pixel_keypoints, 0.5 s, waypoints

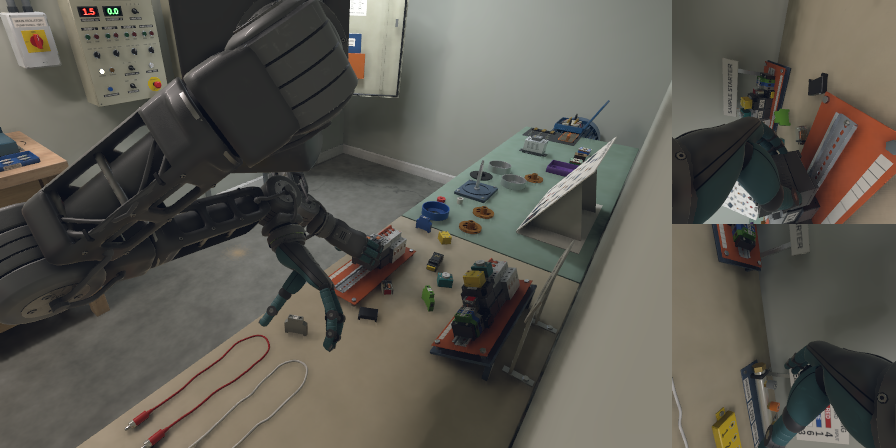R -62 172 630, -29 94 -18, 93 23 -27, 96, tips 15 -12 123, 21 106 124, 4 106 125, -13 107 122. L 71 84 1044, 43 34 83, -77 -34 54, 52, tips 16 -13 124, 21 -81 125, 4 -80 125, -13 -80 121. Base. Camera 687, 2 -86 -51

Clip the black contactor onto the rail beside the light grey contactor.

R483551500t500500500i500500500r500500500 L509538502518544501534559510t500451482i499530493m501517496r501508499 B500500500
